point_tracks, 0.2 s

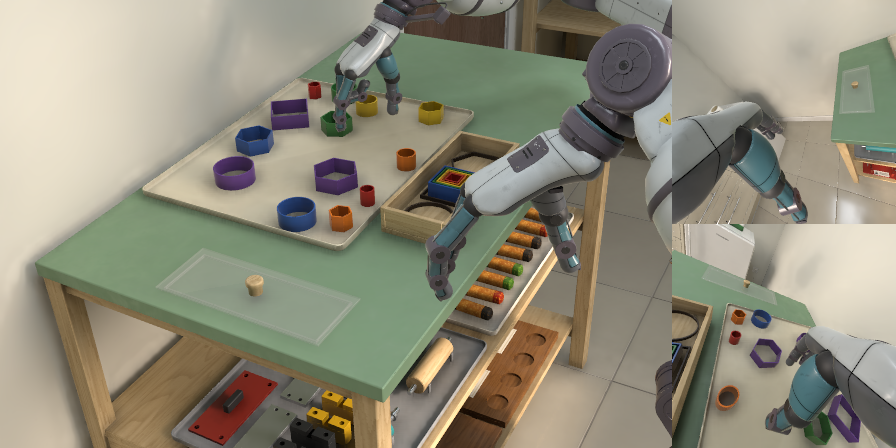R 57 -204 1678, 6 84 54, -87 31 -38, 61, tips 21 3 153, 21 113 155, 9 54 92. L 184 47 984, 6 84 55, 99 -12 8, 119, tips 22 14 152, 30 -130 154, 6 -130 154. Base. Camera 843, -6 -84 -54
0: (362.6, 51.6, 1.614)
1: (384.3, 107.1, 1.693)
2: (346.8, 118.6, 1.662)
3: (0.021, 0.003, 0.153)
4: (0.021, 0.113, 0.155)
5: (0.009, 0.054, 0.092)
10: (509.3, 170.2, 0.918)
11: (566.6, 258.2, 0.989)
12: (441.6, 274.5, 0.978)
13: (0.022, 0.014, 0.152)
14: (0.030, -0.130, 0.154)
15: (0.006, -0.130, 0.154)
base: (0.000, 0.000, 0.000)

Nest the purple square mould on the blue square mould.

0: (342.0, 46.6, 1.652)
1: (364.9, 101.9, 1.729)
2: (325.2, 110.9, 1.706)
3: (0.021, 0.002, 0.153)
4: (0.021, 0.114, 0.155)
5: (0.009, 0.054, 0.093)
10: (509.0, 170.3, 0.918)
11: (566.3, 258.2, 0.989)
12: (441.4, 274.5, 0.978)
